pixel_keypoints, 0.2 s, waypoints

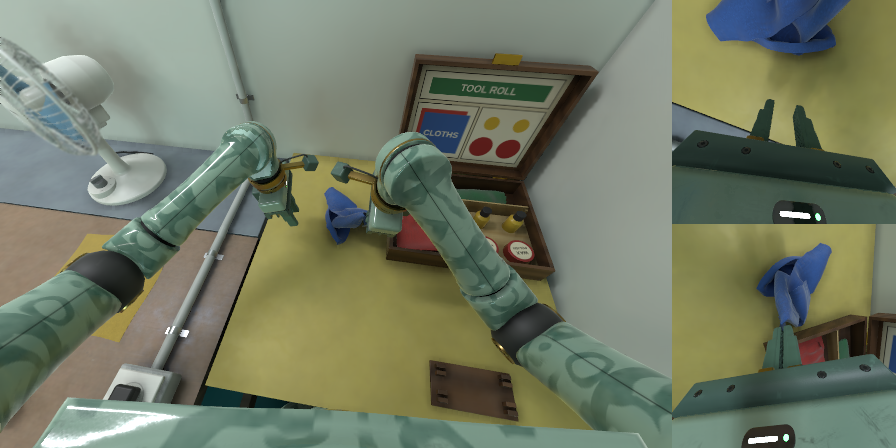R 73 -15 533, -11 25 96, 14 -96 26, 2. L -100 -21 618, 21 51 83, 3 85 -53, 28. Base. Head 3 54. Camera 1328, 0 -58 -81

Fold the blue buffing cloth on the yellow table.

R553456500534497499535478502 L442438495462499499462476494 B500500500 E501500
